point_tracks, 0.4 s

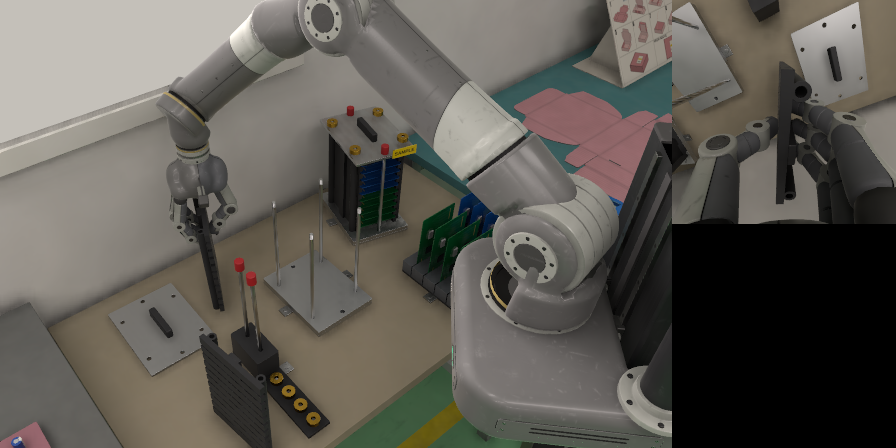R -264 5 1304, -2 75 66, -97 14 -19, 11, tips 0 -17 175, 30 10 178, 0 17 178, -30 10 178. Base. Camera 1826, 1 -75 -66
0: (196.7, 178.1, 1.225)
1: (211.7, 224.3, 1.307)
2: (196.2, 226.5, 1.301)
3: (0.000, -0.017, 0.175)
4: (0.030, 0.010, 0.178)
5: (0.000, 0.017, 0.178)
6: (-0.030, 0.010, 0.178)
base: (0.000, 0.000, 0.000)

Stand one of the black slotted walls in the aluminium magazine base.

0: (199.1, 143.8, 1.179)
1: (211.0, 195.5, 1.258)
2: (200.9, 194.5, 1.260)
3: (0.000, 0.003, 0.166)
4: (0.030, -0.002, 0.173)
5: (0.000, 0.005, 0.174)
6: (-0.030, -0.002, 0.173)
